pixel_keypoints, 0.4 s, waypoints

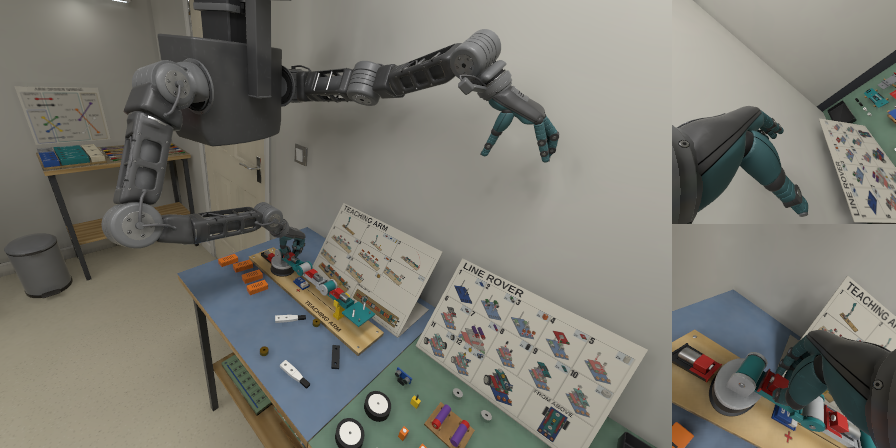R -161 108 1101, -8 87 49, 71 -30 63, 18, tips 15 30 124, 23 63 126, 7 62 125, -10 43 56. L 391 -154 664, 15 79 59, -85 -19 48, 96, tips 15 12 123, 21 -106 124, 4 -106 125, -13 -107 122. Base. Camera 1591, 10 -88 -47

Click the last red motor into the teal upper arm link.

R454493488447542480461532498t500487500i500513500m500514500r500499505 L688308500t500500500i500500500m500500500
